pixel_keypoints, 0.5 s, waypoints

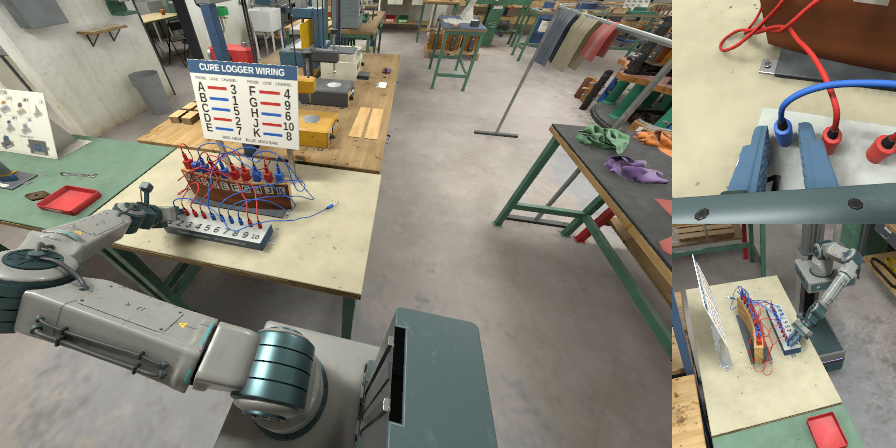R -580 -45 886, -4 -13 99, 100 -3 4, 22. Base. Head -77 47. Camera 680, 0 -68 -73

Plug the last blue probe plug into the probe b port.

R311486426330483437343481437 B500500500
